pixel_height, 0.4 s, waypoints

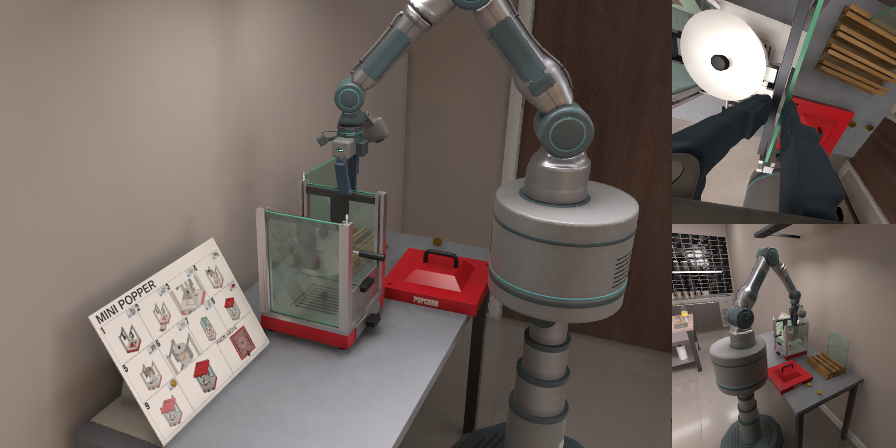R 35 624 1706, 0 100 2, 42 -2 91, 17. Base. Camera 959, 0 39 92, 100 0 0

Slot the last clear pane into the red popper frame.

R348188337500500499500 B500500500
